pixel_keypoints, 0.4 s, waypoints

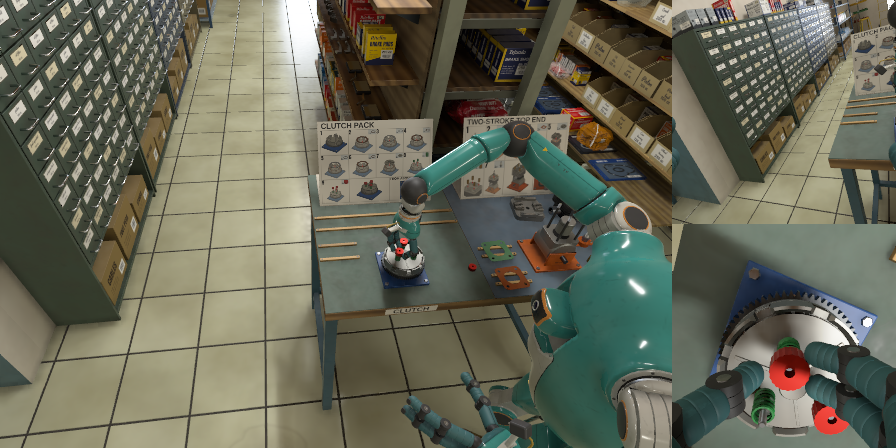R 194 80 1220, -4 70 71, -54 -61 57, 25, tips 0 -21 145, 12 21 146, -12 21 146. L 178 284 684, -56 -54 63, 78 -7 62, 126, tips 0 75 145, 12 -74 147, -12 -74 147. Base. Camera 1011, 4 -72 -70

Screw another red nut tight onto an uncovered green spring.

R570495501572539511555536492t500499500i500500500m500500500 L662847500 B501500500
